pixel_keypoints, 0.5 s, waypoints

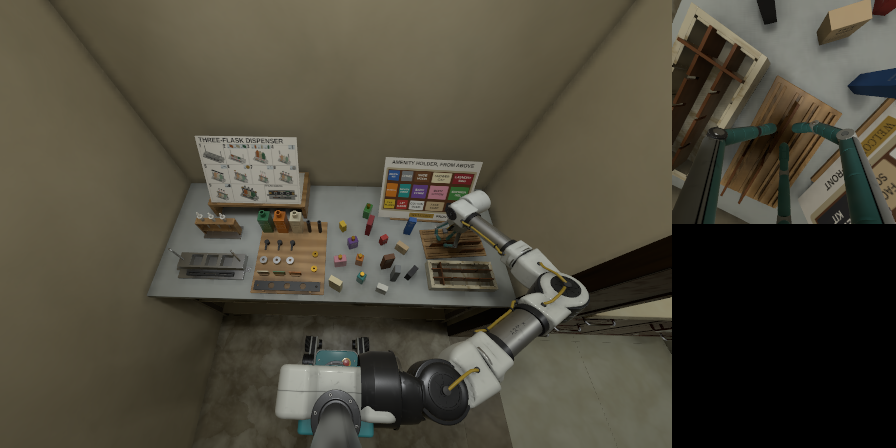R 485 75 1142, 0 50 86, -5 -86 50, 28, tips 0 -20 199, 17 10 200, -18 10 200. Base. Camera 1099, -1 -50 -87

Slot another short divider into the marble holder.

R615507516606531518604520511t500504500i495497500m504497500 B500501500
